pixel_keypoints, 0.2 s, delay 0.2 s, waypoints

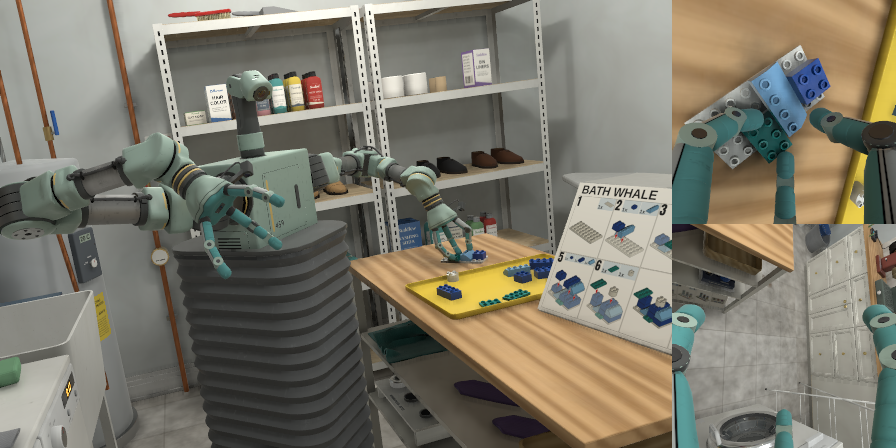R -128 24 987, 76 59 -26, -23 -13 -96, 142, tips 0 -82 147, 71 41 147, -71 41 147. L 368 81 1770, 47 88 -7, 71 -42 -56, 47, tips 0 34 147, 26 -14 148, -27 -14 148. Base. Camera 501, -13 -97 -19

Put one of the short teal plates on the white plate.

R372459500439527500404512500 L602489501628536503614546498t500500500i487501496m512502496 B499501500
